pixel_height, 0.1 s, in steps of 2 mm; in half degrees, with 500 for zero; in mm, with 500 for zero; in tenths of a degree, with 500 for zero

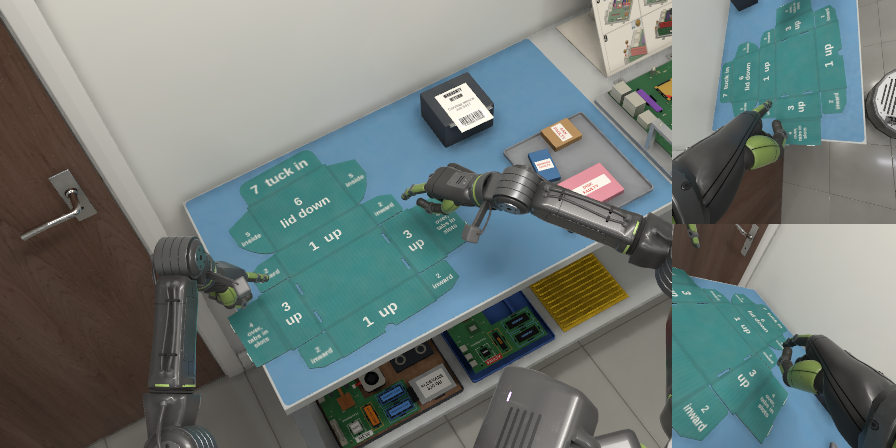R 26 1265 851, -21 96 17, -77 -27 58, 0, tips 33 78 95, 29 110 121, 5 40 64, -10 37 59, -22 38 55. L -351 1236 638, -18 92 -36, -43 -40 -81, 0, tips 31 -83 89, 27 -145 95, 5 -40 64, -10 -38 59, -21 -38 54. Base. Camera 2231, -11 83 55, 99 13 0

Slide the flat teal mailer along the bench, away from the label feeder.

R436210480t500500500m500499500r500500500l500500501 L229317495t500500500i500500500m500500500r500500500l500500500 B500500500
